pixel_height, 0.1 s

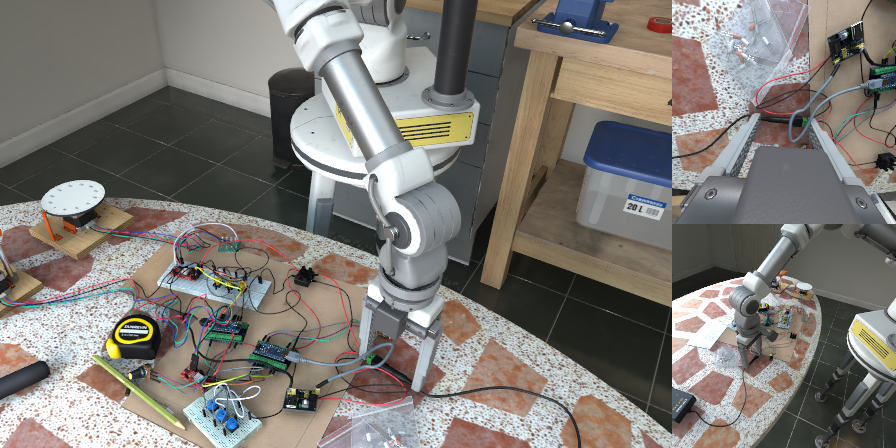R 77 604 480, -5 100 3, -81 -6 58, 69. Camera 625, 0 62 79, 100 -1 0

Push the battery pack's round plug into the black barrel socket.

R392365018500500499493
